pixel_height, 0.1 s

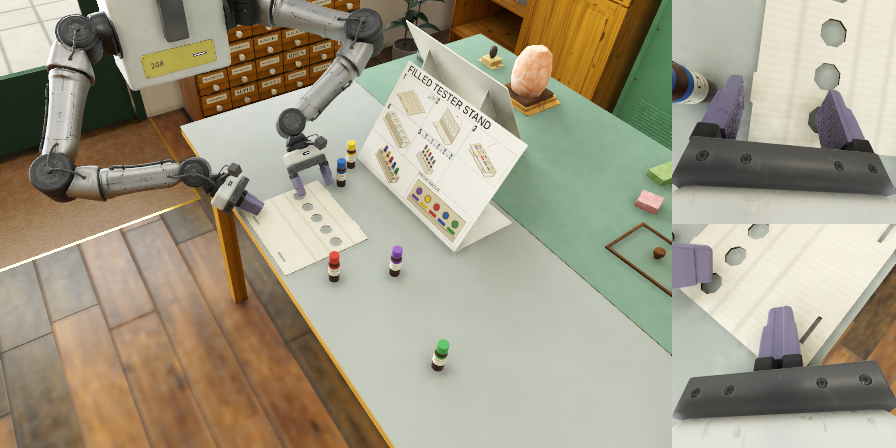R -190 961 989, 85 48 -22, -26 0 -97, 0. L -45 960 1072, 37 70 -61, -85 1 -52, 72. Base. Camera 986, 1 72 70, 100 -1 0

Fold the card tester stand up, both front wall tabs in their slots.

R256210011500500501500 L314186021500500500476 B500500500
